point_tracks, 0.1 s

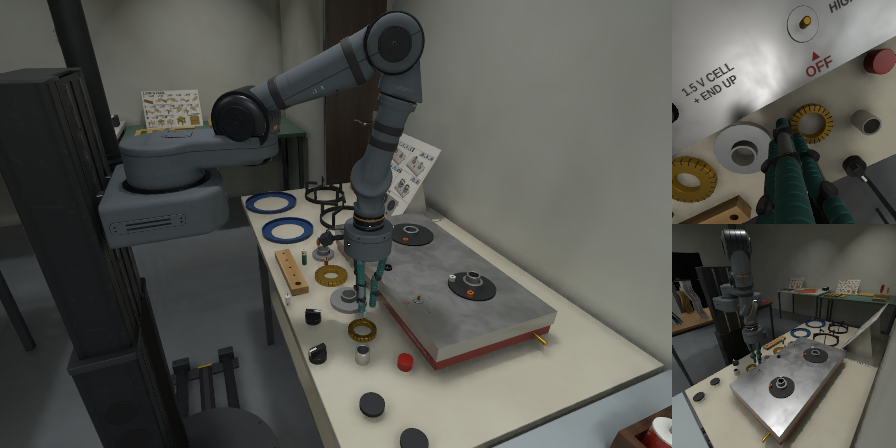R 66 178 842, 0 89 45, 58 37 -73, 21. Base. Camera 588, 1 -89 -45
0: (366.0, 256.2, 0.788)
1: (358.2, 296.4, 0.857)
2: (369.6, 305.7, 0.828)
base: (0.000, 0.000, 0.000)

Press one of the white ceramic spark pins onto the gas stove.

0: (365.6, 262.9, 0.796)
1: (358.0, 302.2, 0.865)
2: (369.2, 311.6, 0.835)
